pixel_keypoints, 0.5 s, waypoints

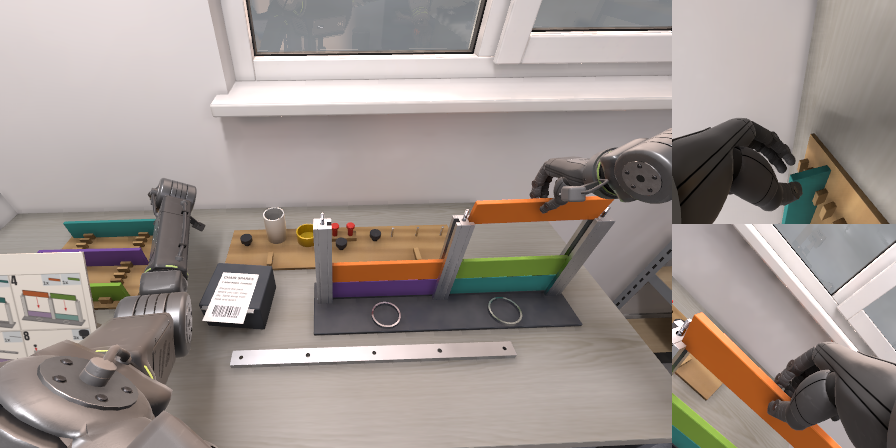R 349 -36 551, 5 60 80, -8 -80 60, 4, tips 13 29 104, 21 46 105, 4 46 106, -8 36 47, -18 35 43. L -448 -15 829, -70 55 45, 4 66 -75, 17, tips 12 -24 104, 20 -54 105, 5 -54 105, -8 -34 56, -18 -33 50. Base. Head 32 41. Camera 603, 0 -75 -66

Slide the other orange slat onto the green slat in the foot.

R734376546704474519698463517t503519492i498490496m500491495r500500500l500500500 L347447500321496504326485497t500500500r500500500l500500500 B500500500
